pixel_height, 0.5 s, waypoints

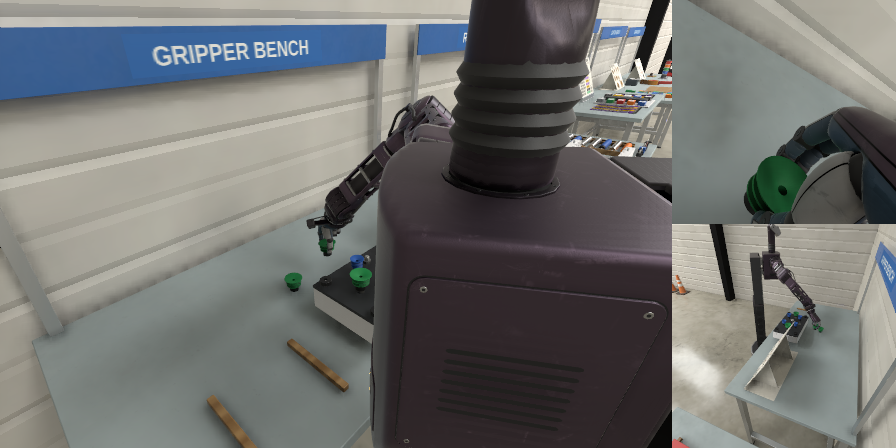R -39 525 849, -1 100 1, -32 -1 95, 26, tips 13 18 104, 20 57 105, 5 57 105, -8 34 48, -18 34 43. Base. Camera 635, -1 47 88, 100 3 0

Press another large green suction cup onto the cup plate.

R357234176499495499485t500514497i499493498m500493498r499502499l500501499 B500500500
